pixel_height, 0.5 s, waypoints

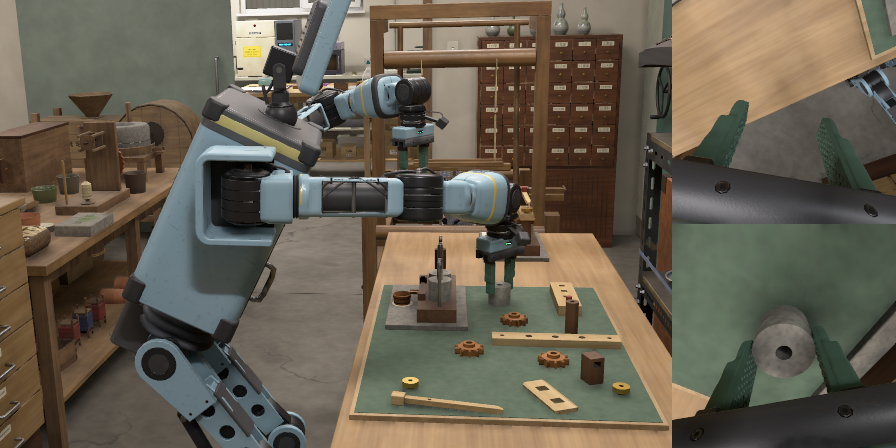R 358 618 1884, 0 100 0, -80 0 -59, 49. L 191 408 2208, 0 100 0, -73 1 -68, 62. Base. Camera 671, -1 24 97, 100 3 0

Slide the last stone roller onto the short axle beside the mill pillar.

R496268094500499500490 L413171262500501501500 B500500500
